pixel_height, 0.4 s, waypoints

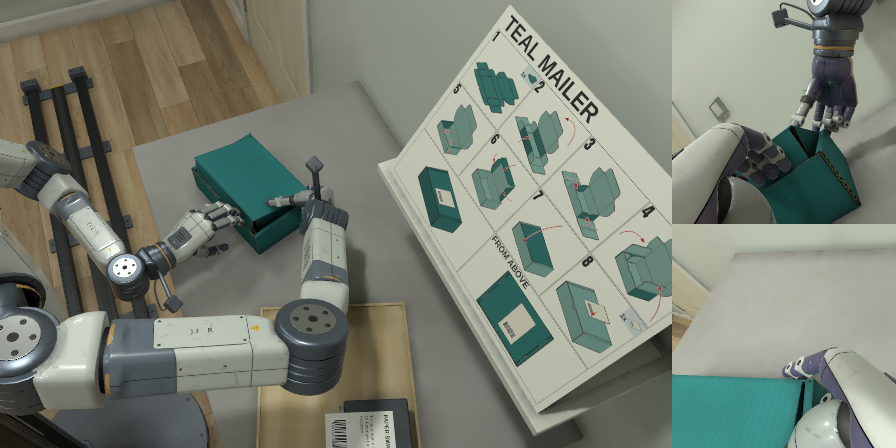R -91 1016 745, -72 53 45, 69 44 58, 96, tips 16 -12 123, 24 105 125, 6 105 125, -10 40 67, -21 39 60. L -217 1037 665, 55 68 49, -50 74 -45, 54, tips 15 -12 124, 21 -81 125, 4 -82 125, -13 -82 122, -27 -84 110. Base. Camera 1096, 0 83 55, 100 0 0

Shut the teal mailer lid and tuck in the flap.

R291199074504502495500t498499499i500500500m498495501r500500500l500500500 L208237092500500500501t500500500i500499500m500500500r500501500l501501500 B500499500
